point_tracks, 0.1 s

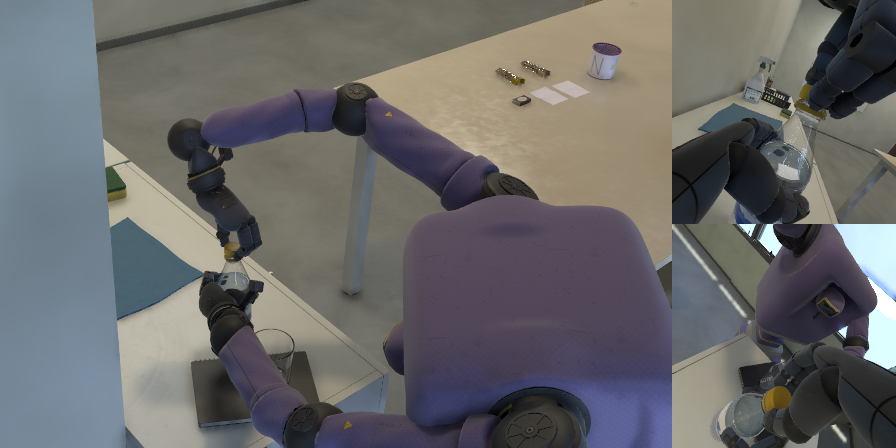R -175 39 1543, -9 82 57, 75 43 -50, 26, tips 17 16 106, 26 58 106, 7 58 106. L -180 117 1608, 38 -8 92, 88 34 -33, 48, tips 17 -7 106, 26 -71 106, 7 -71 106. Camera 1144, 8 -82 -57
0: (235.5, 187.7, 1.475)
1: (224.6, 239.8, 1.555)
2: (243.2, 251.7, 1.532)
3: (0.017, 0.016, 0.106)
4: (0.026, 0.058, 0.106)
5: (0.007, 0.058, 0.106)
10: (201.1, 298.6, 1.497)
11: (251.4, 294.6, 1.597)
12: (219.5, 281.0, 1.619)
13: (0.017, -0.007, 0.106)
14: (0.026, -0.071, 0.106)
15: (0.007, -0.071, 0.106)

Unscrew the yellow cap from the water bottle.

0: (236.1, 187.8, 1.474)
1: (221.5, 237.5, 1.559)
2: (247.1, 253.5, 1.529)
3: (0.016, 0.007, 0.105)
4: (0.026, 0.070, 0.106)
5: (0.007, 0.070, 0.106)
10: (201.2, 298.4, 1.497)
11: (248.2, 293.0, 1.599)
12: (223.1, 282.3, 1.617)
13: (0.018, -0.040, 0.100)
14: (0.026, -0.045, 0.098)
15: (0.007, -0.056, 0.103)
